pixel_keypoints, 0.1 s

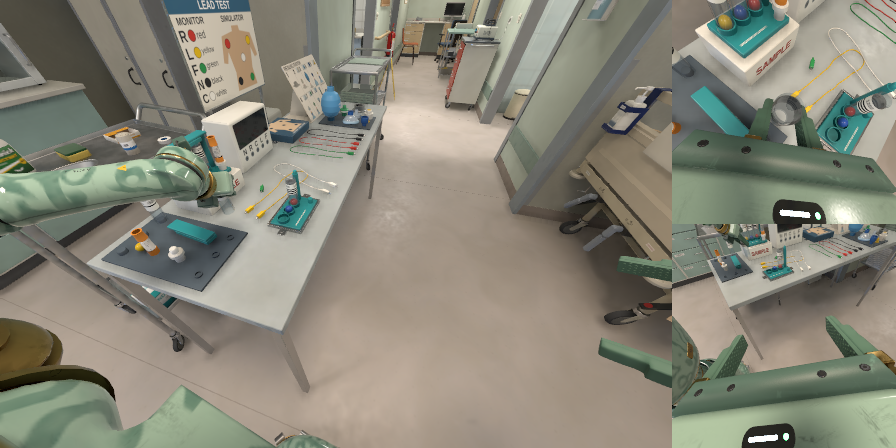R 317 89 245, -61 -14 78, 66 -63 40, 110. L -300 -80 582, -17 1 99, 97 -15 17, 31. Base. Camera 491, 0 -71 -70

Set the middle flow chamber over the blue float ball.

R932732500778696500795557500 L396442543412452530404452539 B500500500
